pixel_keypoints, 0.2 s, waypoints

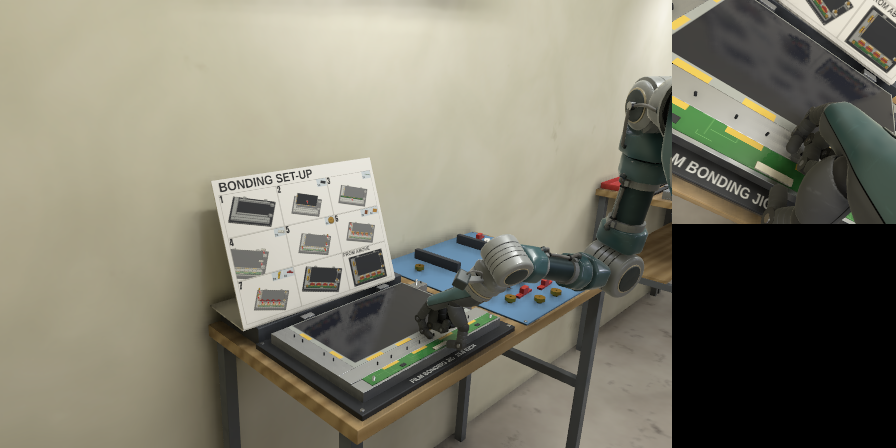R 201 234 1060, -9 98 19, -66 -20 72, 20, tips 17 22 107, 17 72 108, 6 43 74, -10 41 65, -22 39 59. Base. Camera 565, 1 -95 -30

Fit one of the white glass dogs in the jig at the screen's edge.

R611580498610674500596665496t500505499i501496498m500500500r500500500l500500500 B500500500
